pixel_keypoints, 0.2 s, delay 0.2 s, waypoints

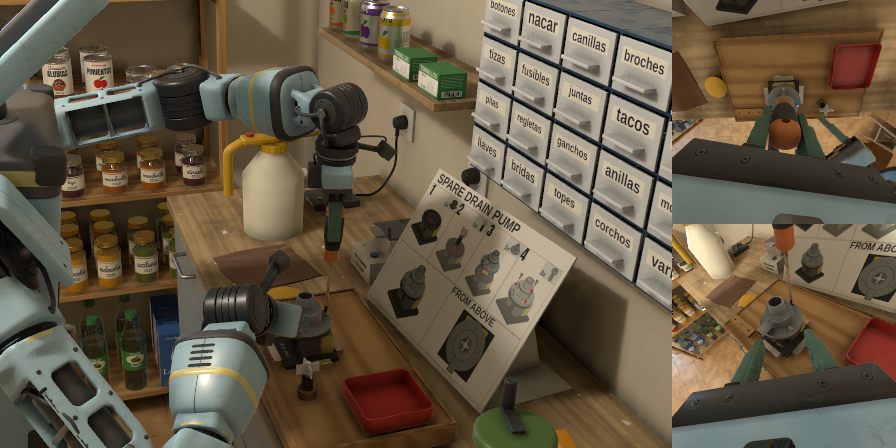R -79 151 1390, 29 15 94, 93 17 -31, 55. L -5 8 1435, -4 91 42, 6 42 -90, 33. Base. Camera 877, 3 -91 -42

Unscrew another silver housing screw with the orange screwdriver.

R423632501429631501472646501 L499407501496513512496505491 B500500500
